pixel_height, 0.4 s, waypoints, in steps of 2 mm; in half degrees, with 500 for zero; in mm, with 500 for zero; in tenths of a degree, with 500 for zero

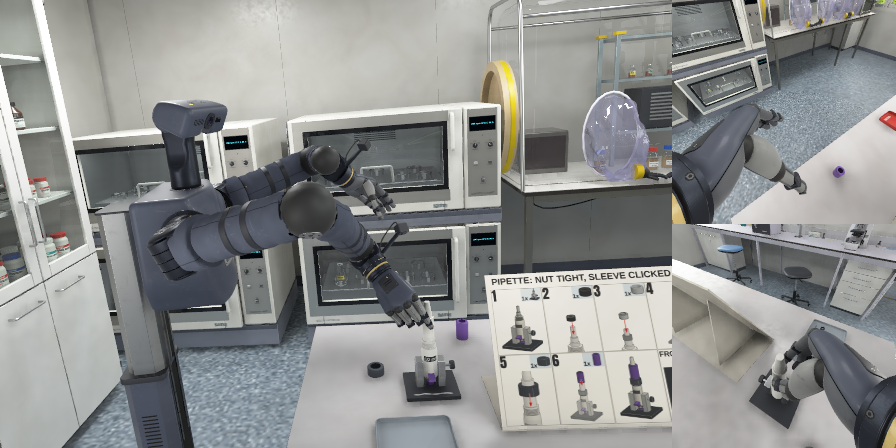R 155 488 985, 53 84 9, 17 0 -99, 10, tips 15 28 124, 15 63 126, 6 43 73, -10 40 65, -21 39 59. L 107 310 1296, 51 84 -18, -34 0 -94, 96, tips 15 12 123, 21 -106 124, 4 -106 125, -13 -107 122, -28 -104 102. Base. Camera 1554, -2 25 97, 100 8 0

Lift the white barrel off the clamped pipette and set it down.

R425317536500500500490t502522493i504478492m500500496r500500496l501501497 L384209622t500500500i500500500m500500500 B500500500
